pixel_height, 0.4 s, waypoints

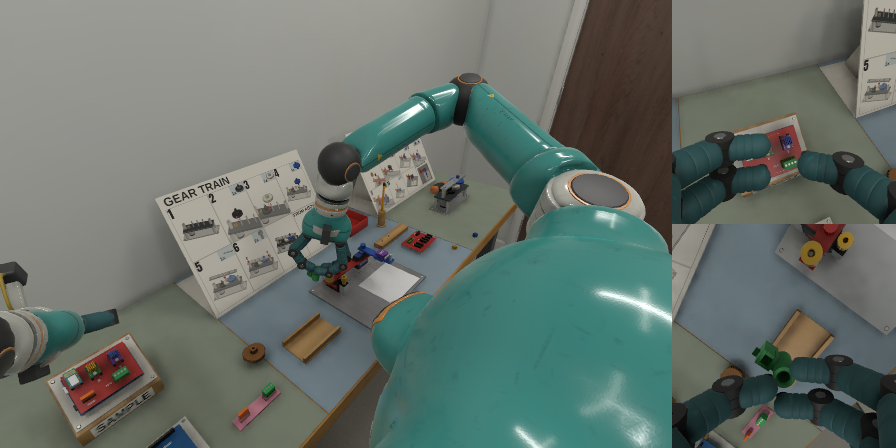R -44 432 542, -20 98 3, 98 20 -4, 2, tips 0 -13 130, 12 12 132, -12 1 127. L -365 356 326, -34 65 68, 90 0 44, 17, tips 0 18 129, 12 -17 131, -12 -16 130. Base. Camera 589, -1 51 86, 100 2 0

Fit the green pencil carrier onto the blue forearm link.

R317271157500500500498t500508495i500487492m500500500 L071330233500500500501t500500500i500500500m500500500 B497436500
